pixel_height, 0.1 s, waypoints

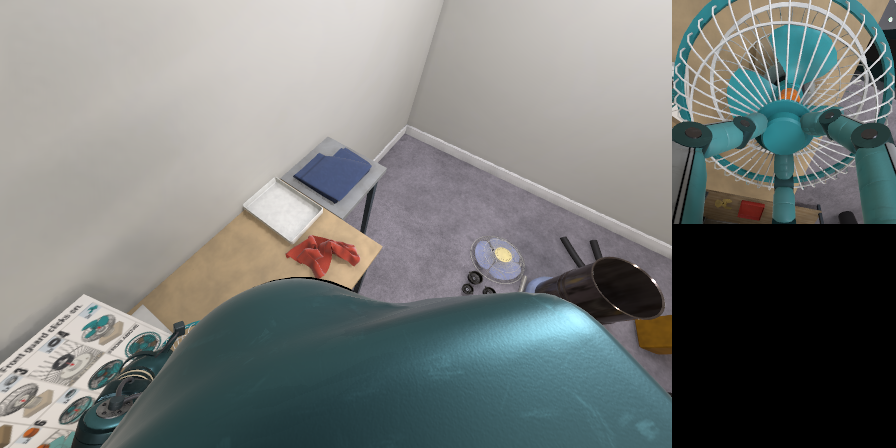R -351 648 -30, 0 100 0, 63 0 -78, 33, tips 0 -25 152, 22 12 152, -21 12 152. Base. Camera 921, 0 87 49, 100 0 0

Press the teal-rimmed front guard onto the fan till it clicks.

R185379257498500499486t500524488i470483481m530483481 B500500500
